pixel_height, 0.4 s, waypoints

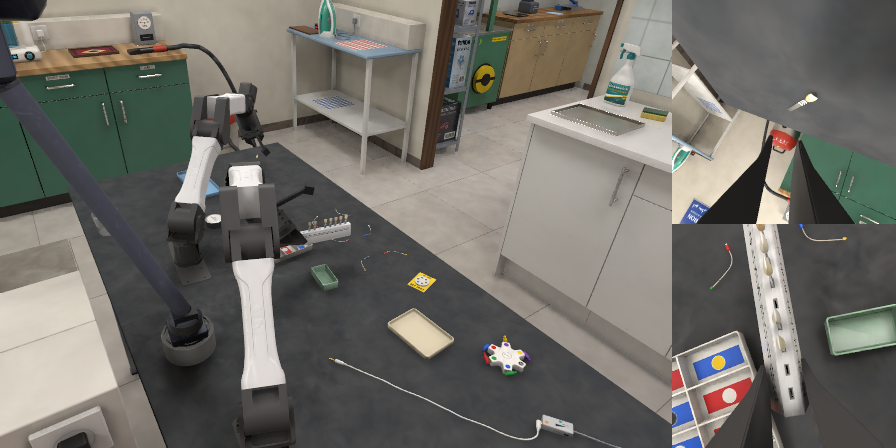R -67 643 962, 47 86 23, 43 1 -90, 27. L -268 671 1604, 0 70 72, -92 29 -28, 18. Camera 727, 2 53 85, 100 -3 0

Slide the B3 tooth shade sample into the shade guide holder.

R300236084500500500495 L254146048497529534500
